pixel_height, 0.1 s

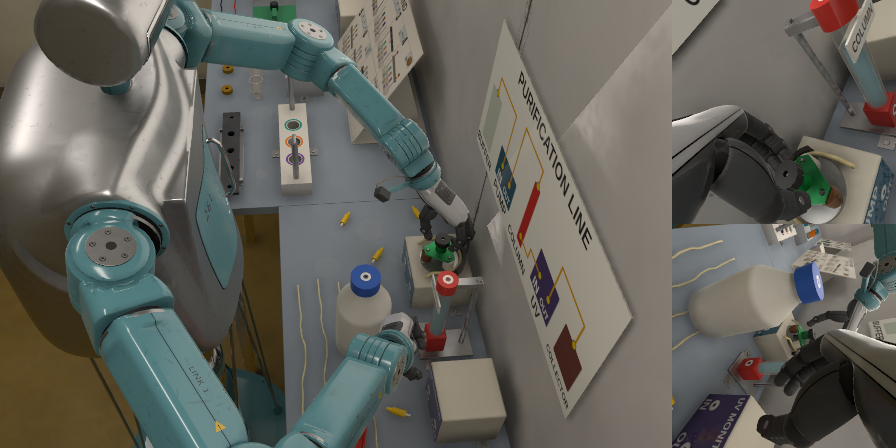R 134 967 521, 47 88 0, 0 0 100, 35, tips 15 22 124, 21 72 125, 4 71 125. L 209 1003 797, -1 100 1, -89 -1 45, 35, tips 15 -22 124, 21 -72 126, 4 -72 125. Base. Camera 1146, 0 77 64, 100 -1 0

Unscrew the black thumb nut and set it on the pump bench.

R415358179t500499500i500499500m500500500 L441238144499540500499t500500500i500500500m500501500
